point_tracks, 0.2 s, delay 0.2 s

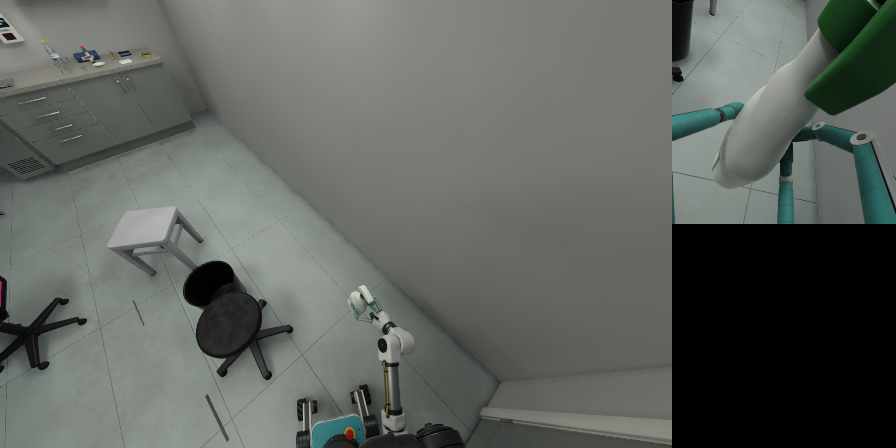R 127 369 1104, -43 -30 85, 87 -40 30, 37, tips 0 -53 198, 3 9 195, -9 8 197. Base. Head -10 52. Camera 1713, 0 -61 -79
0: (375.0, 313.5, 1.002)
1: (356.0, 300.7, 1.095)
2: (365.6, 295.0, 1.112)
3: (0.000, -0.053, 0.198)
4: (0.003, 0.009, 0.195)
5: (-0.009, 0.008, 0.197)
base: (0.000, 0.000, 0.000)
head: (-0.173, 0.909)

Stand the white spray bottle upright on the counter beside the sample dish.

0: (376.6, 310.5, 0.965)
1: (358.1, 296.9, 1.061)
2: (365.3, 292.6, 1.074)
3: (0.000, -0.005, 0.188)
4: (0.002, -0.021, 0.187)
5: (0.004, -0.022, 0.184)
head: (-0.172, 0.908)
